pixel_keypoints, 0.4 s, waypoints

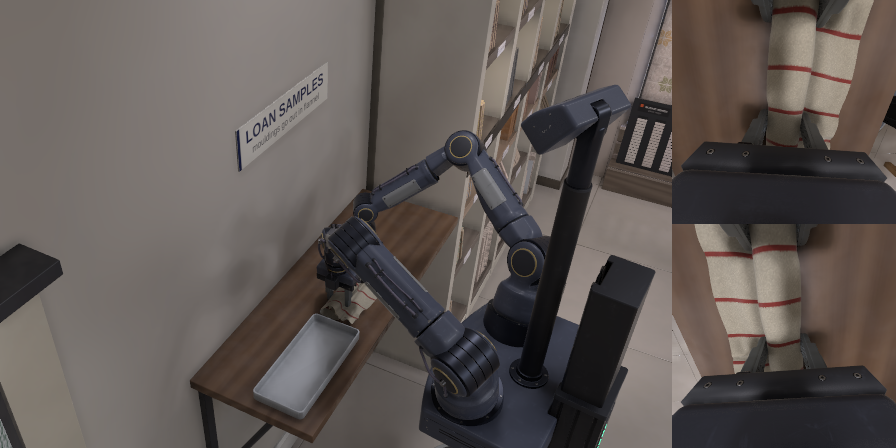R 69 145 2083, -5 84 53, -87 -30 38, 45. L 9 207 1996, 3 75 66, 87 30 -38, 45. Base. Camera 1373, 2 -80 -60

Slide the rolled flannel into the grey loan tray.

R520507467525565469508556468 L494550466504603468486593466 B500500500
